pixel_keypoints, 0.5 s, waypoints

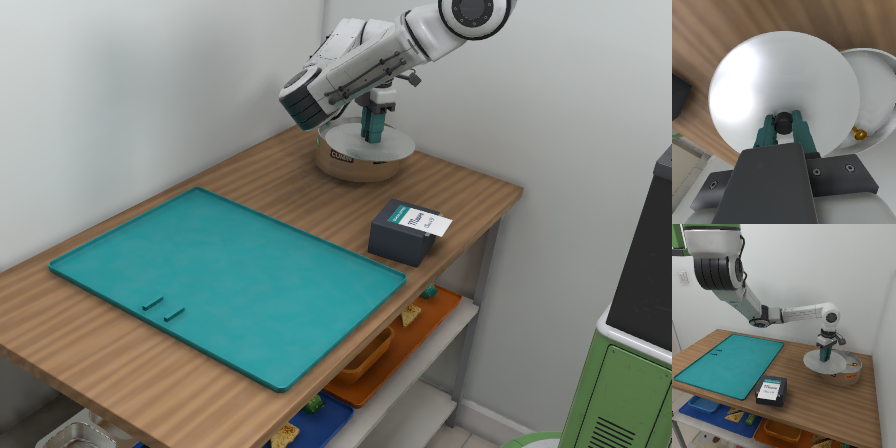R 80 -205 1893, -10 87 49, -46 -47 75, 25. Base. Camera 893, 10 -86 -50

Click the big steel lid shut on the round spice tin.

R543280523541357525534349521 B500500500
